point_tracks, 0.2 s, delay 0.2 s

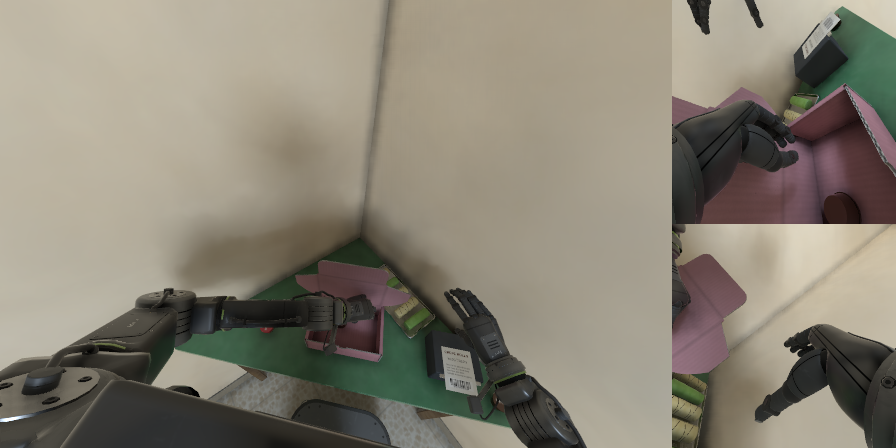R 278 210 526, -8 -14 99, -29 -94 -15, 81, tips 13 -10 103, 18 89 104, 3 90 105, -11 90 102, -24 88 86. L 77 266 650, 12 45 88, -97 23 1, 10, tips 13 -27 104, 20 -48 105, 5 -51 105, -8 -34 56, -18 -33 50. Base. Camera 770, 0 -68 -73
0: (493.0, 347.3, 0.408)
1: (457.9, 331.0, 0.534)
2: (448.8, 293.2, 0.518)
3: (0.013, -0.010, 0.103)
4: (0.018, 0.089, 0.104)
5: (0.003, 0.090, 0.105)
6: (-0.011, 0.090, 0.102)
7: (-0.024, 0.088, 0.086)
10: (360.8, 310.4, 0.543)
11: (356.4, 316.0, 0.650)
12: (366.5, 313.6, 0.649)
13: (0.013, -0.027, 0.104)
14: (0.020, -0.048, 0.105)
15: (0.005, -0.051, 0.105)
16: (-0.008, -0.034, 0.056)
17: (-0.018, -0.033, 0.050)
base: (0.000, 0.000, 0.000)

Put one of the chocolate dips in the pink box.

0: (493.0, 347.3, 0.408)
1: (457.9, 331.0, 0.534)
2: (448.9, 293.2, 0.519)
10: (360.8, 310.4, 0.543)
11: (358.0, 315.6, 0.650)
12: (364.7, 314.0, 0.649)
13: (0.013, -0.031, 0.105)
14: (0.020, -0.044, 0.106)
15: (0.005, -0.047, 0.105)
